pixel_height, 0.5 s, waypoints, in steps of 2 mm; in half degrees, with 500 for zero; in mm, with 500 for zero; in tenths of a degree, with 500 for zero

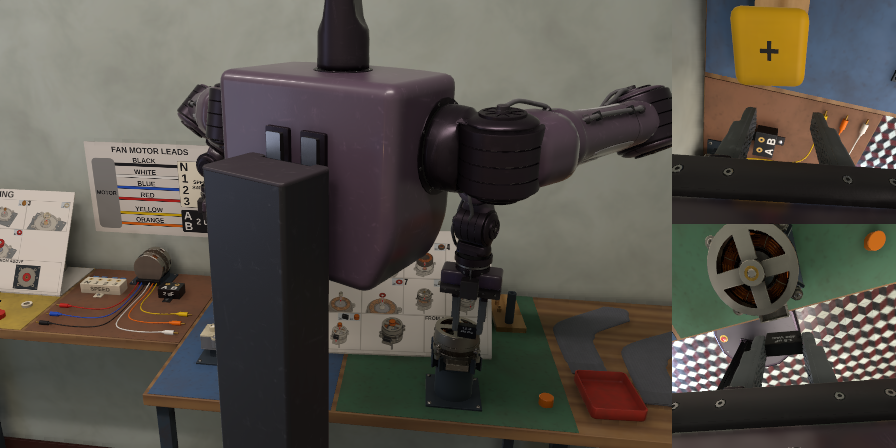R 258 599 1058, 0 100 0, 95 0 -31, 35. L -318 618 1559, 0 100 0, 0 0 -100, 54. Base. Camera 1606, 0 35 94, 100 0 0

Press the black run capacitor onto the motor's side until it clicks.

R458345477500480501465 L217237495500501500500 B500501500
